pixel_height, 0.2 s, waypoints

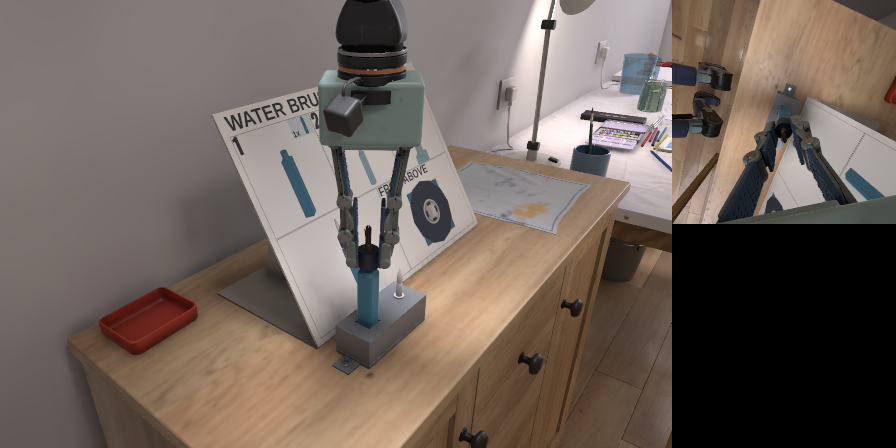R 30 275 496, -1 100 1, -100 -1 8, 21. Base. Camera 417, -1 45 89, 100 2 0

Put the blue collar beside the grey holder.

R368245141500444499479 B500500500
